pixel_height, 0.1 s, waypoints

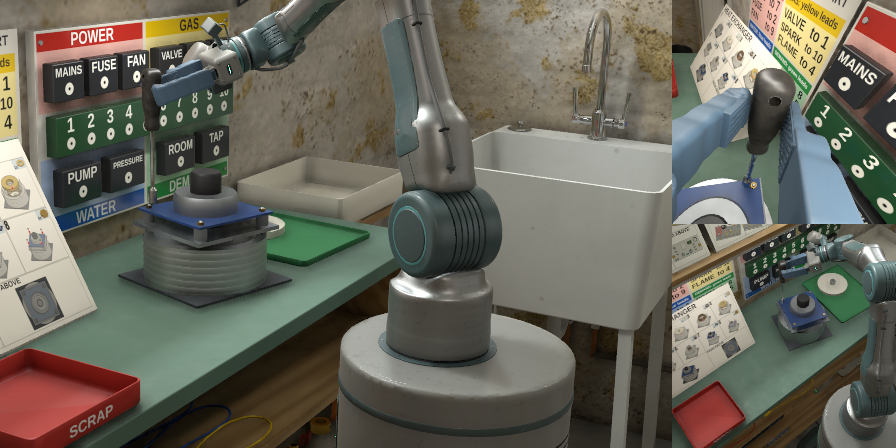R -300 301 1845, -84 34 -42, -45 -1 89, 32. Base. Camera 632, 1 27 96, 100 -4 0

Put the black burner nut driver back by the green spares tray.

R152091331500499500468 B500500500
